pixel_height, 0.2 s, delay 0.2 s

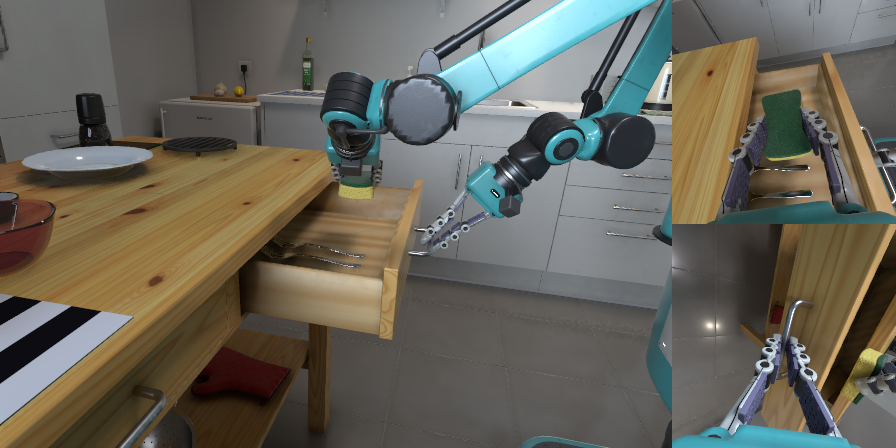R 187 297 735, -63 76 16, -74 -65 18, 9. L 49 203 808, 12 59 80, 99 0 -15, 49. Camera 348, 1 35 94, 100 -3 0

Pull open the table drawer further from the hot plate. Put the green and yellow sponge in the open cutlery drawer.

R434239050499500499491 L362213055500508500498
